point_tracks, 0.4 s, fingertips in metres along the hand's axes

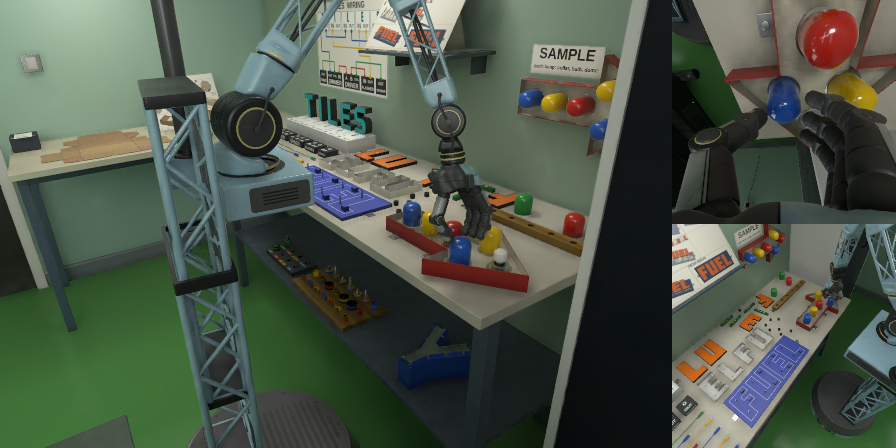R 313 21 1174, 16 96 23, 92 -23 33, 48, tips 0 -35 176, 30 36 178, 0 36 179, -30 36 178. Camera 630, -4 -91 -42
0: (454.7, 184.7, 1.147)
1: (448.1, 234.7, 1.162)
2: (470.6, 228.3, 1.185)
3 thumb: (0.000, -0.035, 0.176)
4 index: (0.030, 0.036, 0.178)
5 middle: (0.000, 0.036, 0.179)
6 ring: (-0.030, 0.036, 0.178)

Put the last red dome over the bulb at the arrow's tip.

0: (467.3, 173.4, 1.148)
1: (457.5, 224.1, 1.163)
2: (485.2, 216.3, 1.191)
3 thumb: (0.000, -0.046, 0.176)
4 index: (0.030, 0.043, 0.178)
5 middle: (0.000, 0.043, 0.179)
6 ring: (-0.030, 0.043, 0.179)
